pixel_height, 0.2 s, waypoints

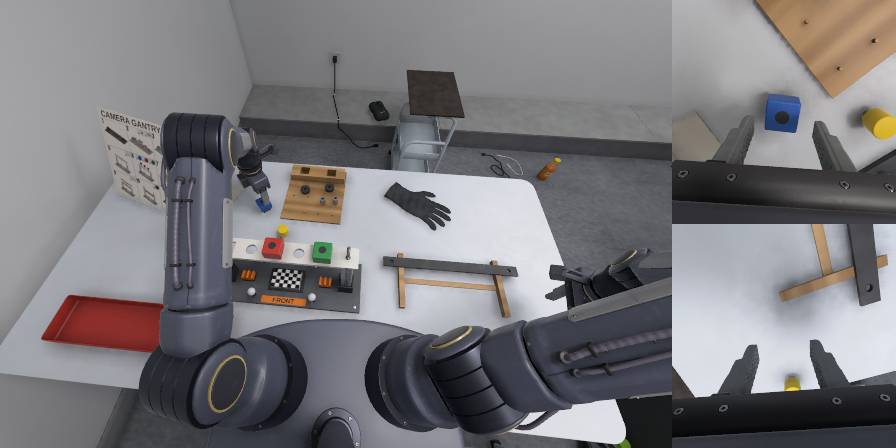R 517 649 166, -1 100 0, 33 0 94, 54. L -249 705 555, 0 100 0, 61 0 -80, 62. Base. Head 0 58. Camera 786, 0 85 53, 100 0 0

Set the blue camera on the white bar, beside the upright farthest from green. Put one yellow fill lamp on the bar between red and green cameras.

R568316116500502499500 L260194081 B500500500 E500499
